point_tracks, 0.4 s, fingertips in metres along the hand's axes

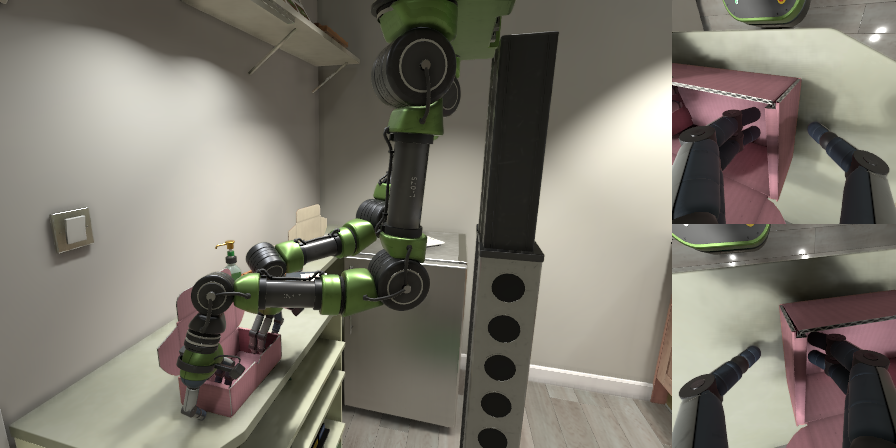R -177 304 956, -18 98 12, -31 6 -95, 51, tips 0 -35 145, 12 34 146, -12 34 146. L -249 348 759, -1 83 55, -36 51 -78, 52, tips 0 35 145, 12 -34 147, -12 -34 146. Base. Camera 540, 0 -97 -23
0: (272.4, 297.8, 0.941)
1: (271.6, 338.0, 0.989)
2: (258.0, 348.3, 0.922)
3 thumb: (0.000, -0.035, 0.145)
4 index: (0.012, 0.034, 0.146)
5 middle: (-0.012, 0.034, 0.146)
10: (200.0, 358.3, 0.692)
11: (199.7, 412.3, 0.731)
12: (221.6, 381.2, 0.787)
13 thumb: (0.000, 0.035, 0.145)
14 index: (0.012, -0.034, 0.147)
15 middle: (-0.012, -0.034, 0.146)
base: (0.000, 0.000, 0.000)

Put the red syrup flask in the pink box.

0: (272.5, 297.9, 0.941)
1: (271.7, 338.0, 0.990)
2: (258.1, 348.4, 0.922)
5 middle: (-0.012, 0.034, 0.147)
10: (201.3, 358.1, 0.693)
11: (200.9, 412.0, 0.731)
12: (222.7, 380.9, 0.788)
